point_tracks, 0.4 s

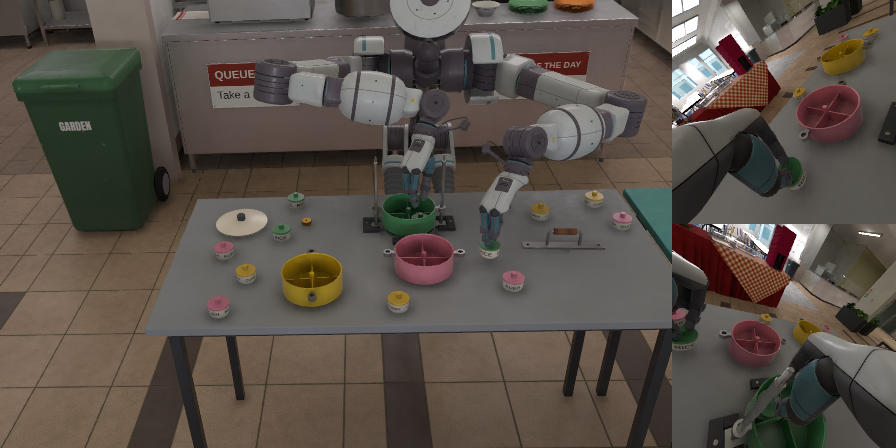R 228 -72 1798, 7 89 44, -61 39 -69, 11, tips 21 36 153, 23 81 156, 9 54 87. L 394 33 1664, 1 87 49, 53 -42 74, 0, tips 21 -44 153, 24 -73 155, 9 -55 79. Camera 1001, -4 -85 -53
0: (417.3, 155.5, 1.745)
1: (421.1, 194.6, 1.808)
2: (415.1, 198.7, 1.787)
3: (0.021, 0.036, 0.153)
4: (0.023, 0.081, 0.156)
5: (0.009, 0.054, 0.087)
10: (495.2, 193.8, 1.605)
11: (491.5, 234.3, 1.671)
12: (488.7, 237.8, 1.657)
13: (0.021, -0.044, 0.153)
14: (0.024, -0.073, 0.155)
15: (0.009, -0.055, 0.079)

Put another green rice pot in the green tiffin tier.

0: (402.7, 123.9, 1.747)
1: (406.1, 163.6, 1.813)
2: (402.1, 167.7, 1.790)
4: (0.023, 0.080, 0.154)
5: (0.009, 0.053, 0.091)
10: (465.1, 171.5, 1.633)
11: (462.7, 212.2, 1.699)
12: (459.7, 215.5, 1.684)
13: (0.022, -0.054, 0.150)
14: (0.025, -0.064, 0.152)
